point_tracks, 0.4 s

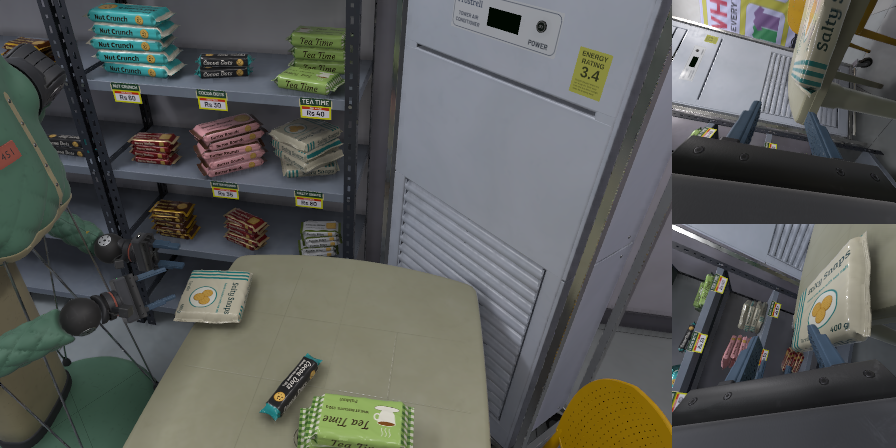R -435 154 1338, 74 -29 61, 32 95 7, 62. L -455 92 1506, 99 10 -14, 0 81 58, 59. Camera 1010, 0 -81 -58
0: (117.6, 301.3, 1.265)
1: (158.8, 268.2, 1.335)
2: (169.7, 298.4, 1.341)
10: (137.4, 250.7, 1.523)
11: (178.8, 265.7, 1.529)
12: (173.9, 244.2, 1.483)

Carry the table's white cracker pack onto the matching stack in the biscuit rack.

0: (110.5, 309.6, 1.312)
1: (156.3, 282.7, 1.337)
2: (163.2, 309.5, 1.366)
10: (137.0, 255.1, 1.519)
11: (178.5, 270.1, 1.525)
12: (173.7, 248.7, 1.479)
